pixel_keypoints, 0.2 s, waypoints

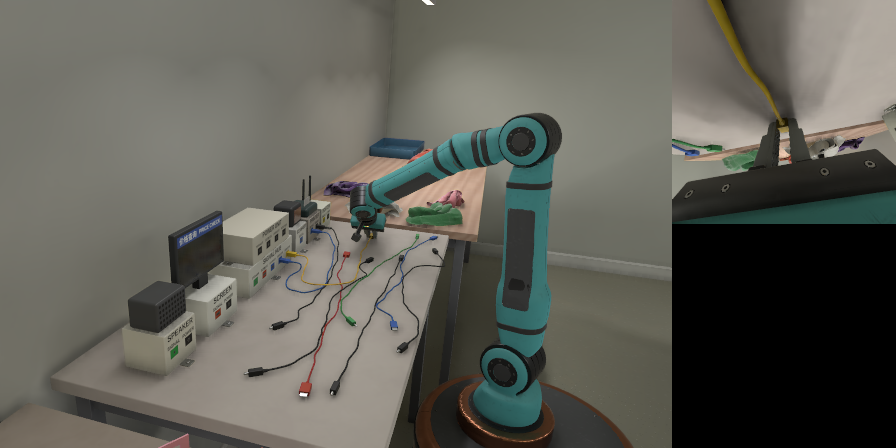R 126 36 1786, 18 47 87, -96 -12 26, 14. Camera 602, 4 -95 -31

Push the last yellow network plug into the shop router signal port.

R531483496537508498532507495
